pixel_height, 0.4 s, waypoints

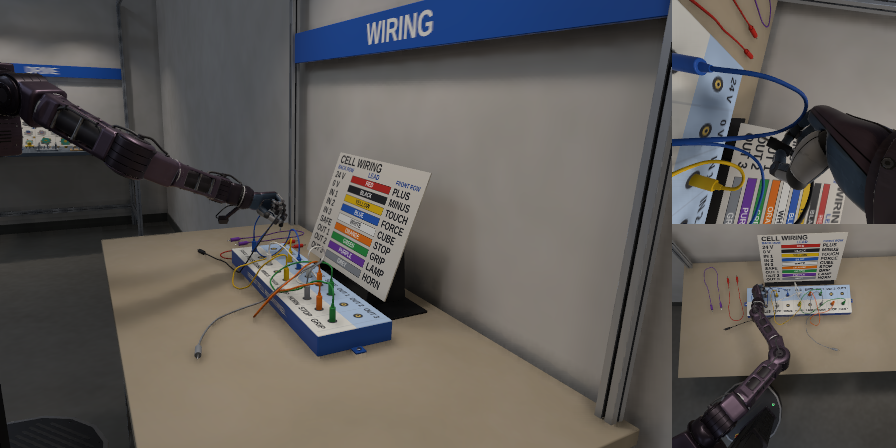R -133 335 1330, 81 54 -23, 35 -12 93, 2, tips 16 28 90, 16 47 91, 6 38 53, -8 36 47, -18 35 43. Base. Camera 481, 1 25 97, 100 -3 0

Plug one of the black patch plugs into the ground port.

R285236099484495495498t501516491i504484489m500500500r500500500l500500500 B499500500
